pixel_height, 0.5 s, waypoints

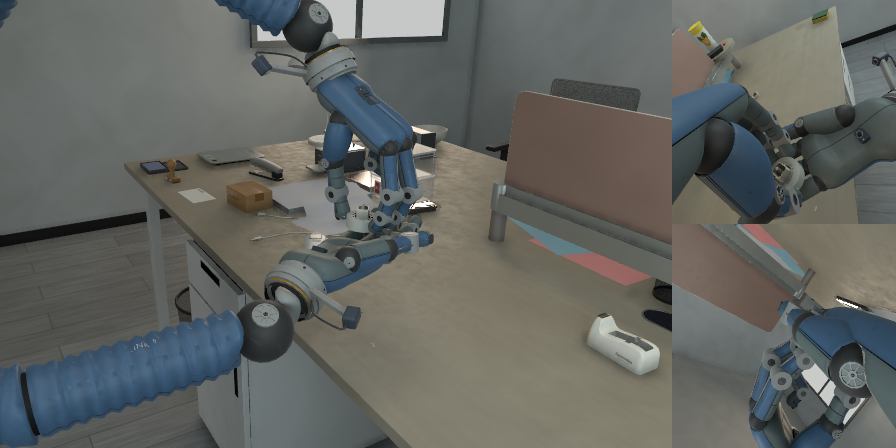R 75 272 902, 28 -83 47, 43 55 71, 45, tips 92 165 119, 46 229 155, 8 245 162, -31 231 155. L 50 345 926, -5 100 2, -85 -5 52, 46, tips 27 -39 198, 42 -111 200, 11 -112 199, -19 -69 90. Camera 625, 1 37 93, 100 -2 0

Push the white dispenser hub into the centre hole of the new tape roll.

R379173352500500500501t500500500i500500500m500500500r500501500 L359216269499500500486t500491499i499504499m501504499r500500500
